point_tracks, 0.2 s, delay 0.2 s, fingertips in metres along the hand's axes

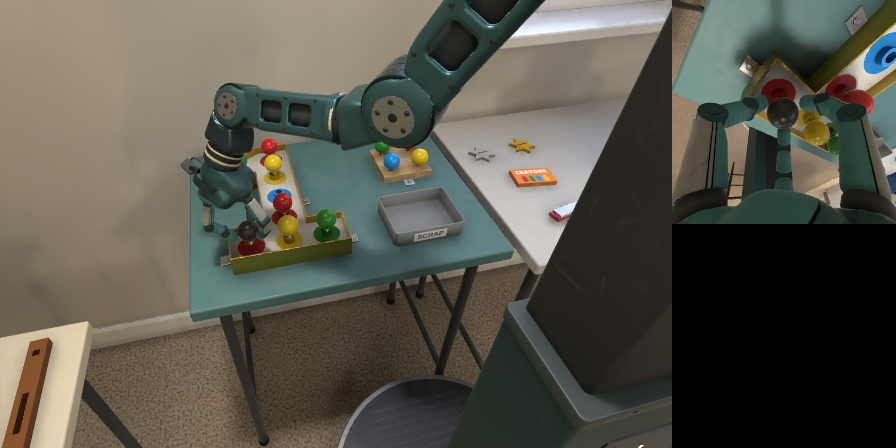R -165 6 810, 17 66 73, 88 -43 19, 44, tips 0 -31 152, 26 15 152, -26 15 153. Base. Camera 637, -1 -73 -68
0: (223.7, 178.9, 0.723)
1: (230.6, 233.8, 0.804)
2: (262.0, 219.0, 0.816)
3 thumb: (0.000, -0.031, 0.152)
4 index: (0.026, 0.015, 0.152)
5 middle: (-0.026, 0.015, 0.153)
base: (0.000, 0.000, 0.000)

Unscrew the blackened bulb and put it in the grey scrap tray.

0: (223.2, 178.0, 0.727)
1: (229.8, 231.8, 0.810)
2: (262.8, 222.2, 0.812)
4 index: (0.025, 0.015, 0.152)
